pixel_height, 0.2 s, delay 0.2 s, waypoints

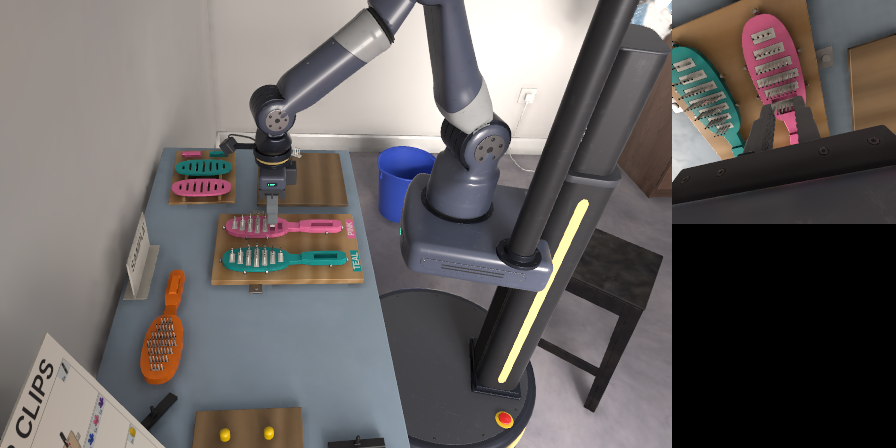R -76 662 835, 0 100 0, -9 0 100, 25. Base. Camera 717, 5 63 77, 100 -8 0

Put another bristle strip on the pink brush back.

R271215046500500500475 B500499500
